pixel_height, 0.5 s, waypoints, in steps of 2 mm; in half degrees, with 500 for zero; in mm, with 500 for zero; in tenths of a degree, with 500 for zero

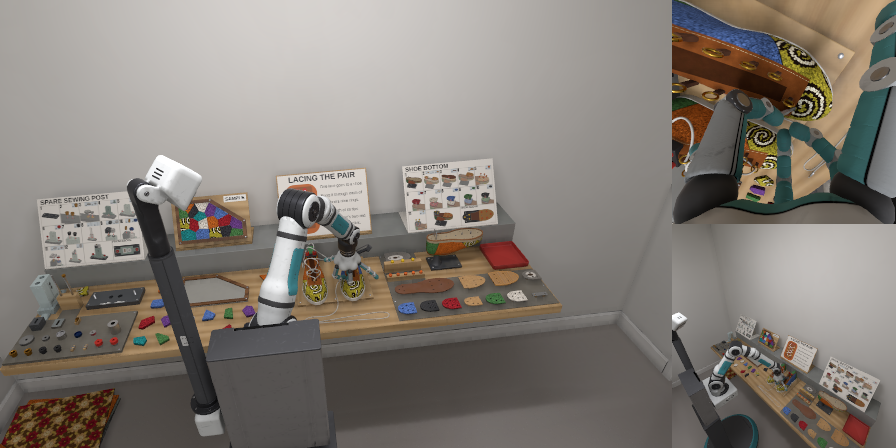R -11 1109 1384, -5 98 21, -42 18 -89, 12, tips 0 -15 133, 113 -37 129, 9 11 133, -8 11 133, -111 -36 131. Base. Camera 1203, -3 53 85, 100 5 0

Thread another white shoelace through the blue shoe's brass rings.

R347279036501501500501t500499500i500500500m501501500r500500500l498499498 B500500500
